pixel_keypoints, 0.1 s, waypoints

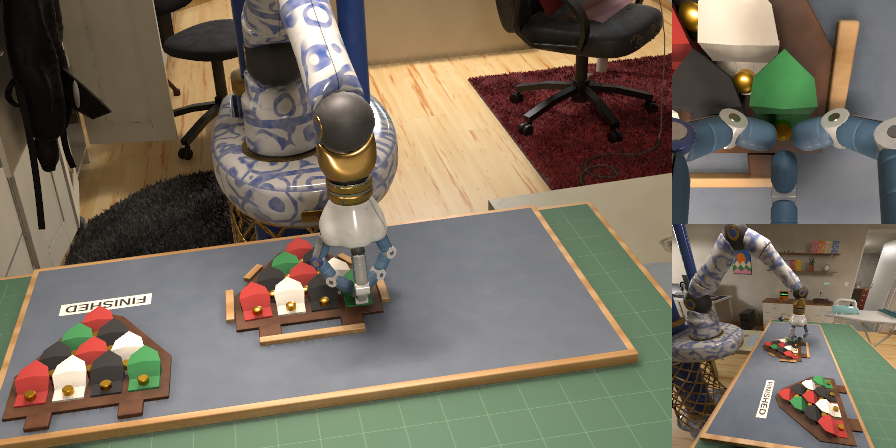R 30 93 1208, 8 87 49, 92 13 -38, 13, tips 0 -14 133, 13 7 132, -13 8 133. Base. Camera 707, -8 -87 -49

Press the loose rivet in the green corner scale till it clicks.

R516492503515604501528607505t500508500i494497500m507496500 B500500500
